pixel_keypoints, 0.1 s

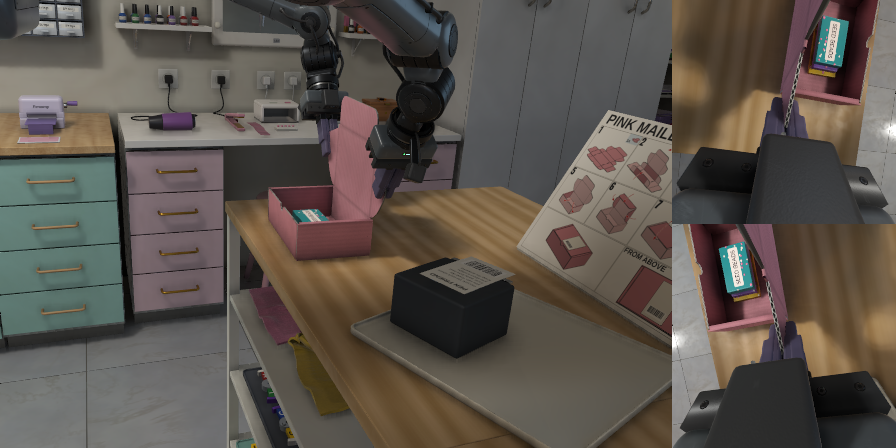R 79 -60 1028, -23 61 76, 95 -3 31, 6. L -12 -154 1282, 11 97 -20, -94 4 -33, 6. Base. Camera 1276, 6 -94 -33

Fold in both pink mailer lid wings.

R553369495533445501545446496 L476308492484389496493388497 B500500500
